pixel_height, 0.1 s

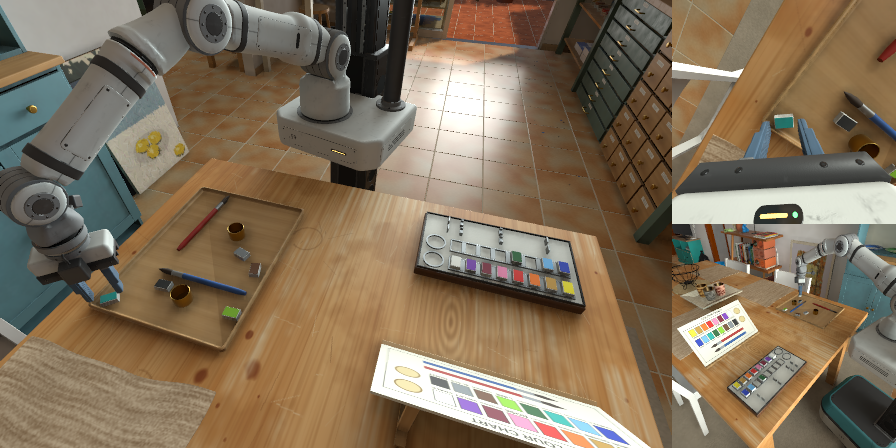R -426 534 368, 0 100 0, 91 1 41, 38. Camera 574, 1 70 72, 100 -1 0

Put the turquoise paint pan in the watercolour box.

R103290036
